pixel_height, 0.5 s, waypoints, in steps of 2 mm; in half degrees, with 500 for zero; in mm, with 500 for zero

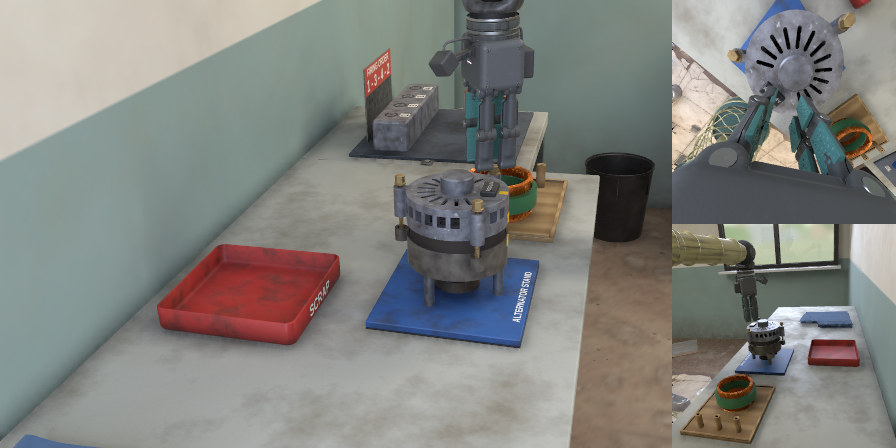R 176 349 967, 0 100 0, -17 0 99, 28. Camera 1318, -3 41 91, 100 6 0

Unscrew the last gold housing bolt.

R492142485500613500500
